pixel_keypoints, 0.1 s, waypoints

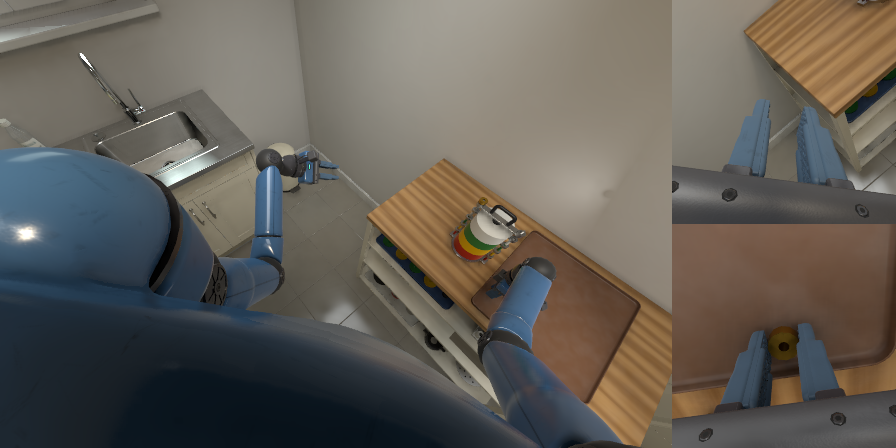R 570 243 868, 0 51 86, -77 55 -32, 25. L -8 -176 816, 82 0 58, -3 100 3, 26. Base. Camera 1754, 0 -50 -86

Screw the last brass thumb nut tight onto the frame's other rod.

R691569425668584430665589438 L465414500497432500497411500 B500499500
